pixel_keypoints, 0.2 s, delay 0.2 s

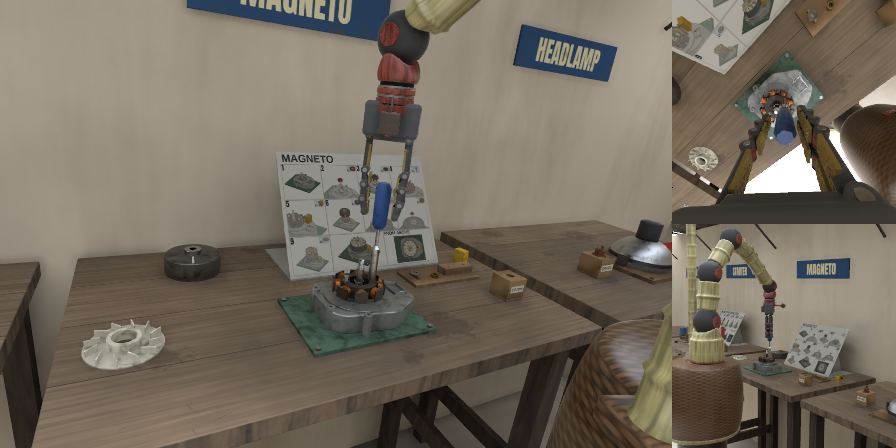R 81 -34 739, -10 95 30, 97 16 -19, 43. Base. Camera 405, 10 -95 -30

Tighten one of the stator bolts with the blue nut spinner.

R552370500535468492553471507 B500500500
